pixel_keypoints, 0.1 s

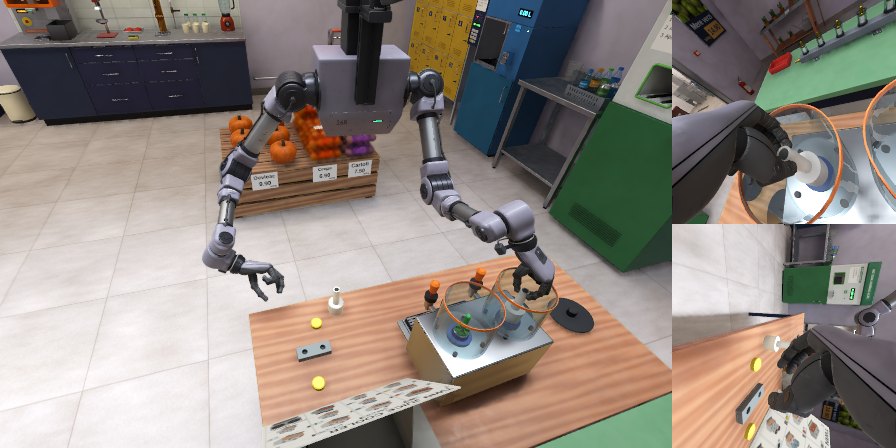R -214 231 1125, 47 88 -4, 77 -39 51, 36, tips 15 21 125, 23 72 125, 5 72 126, -11 40 66, -27 38 59. L 514 184 918, -3 76 65, -76 -44 48, 16, tips 15 -31 125, 22 -63 125, 5 -61 125, -12 -43 56, -28 -40 51. Base. Camera 1038, 3 -77 -64

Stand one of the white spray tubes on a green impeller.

R419554500429607502442596498t500500500i500500501r500500500l500500500 L704556505681598500689604508t502482494i499509497m500510496r500500500l500500500 B500500500
